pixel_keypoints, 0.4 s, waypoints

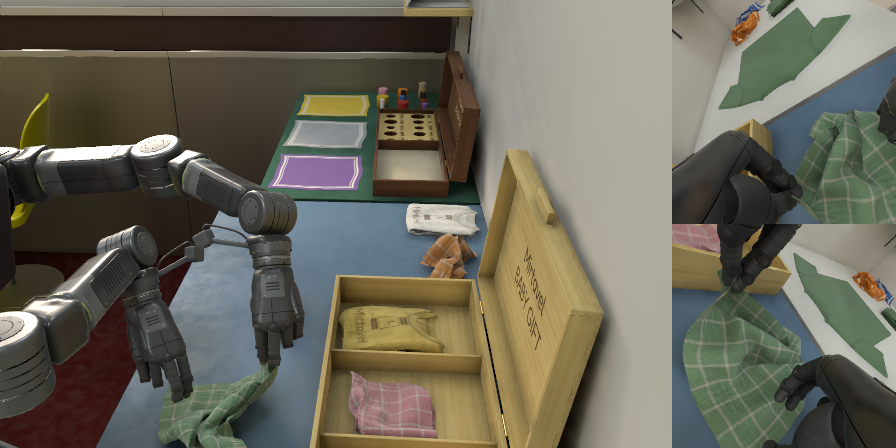R -258 253 1047, 3 88 47, 50 39 -77, 38, tips 15 21 124, 23 73 125, 6 73 125, -10 40 66, -22 39 59. L -103 205 1022, 2 88 47, -13 -46 88, 0, tips 15 -46 124, 25 -48 125, 6 -51 125, -10 -43 56, -22 -42 51. Base. Camera 1561, -1 -88 -47

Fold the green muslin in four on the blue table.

R332650515337722516347756512t500500500i500500500m500500500r500500500l501500499 L428600500433687502434702498t505470483i493515493m499514492r500500500l501500500 B501500500
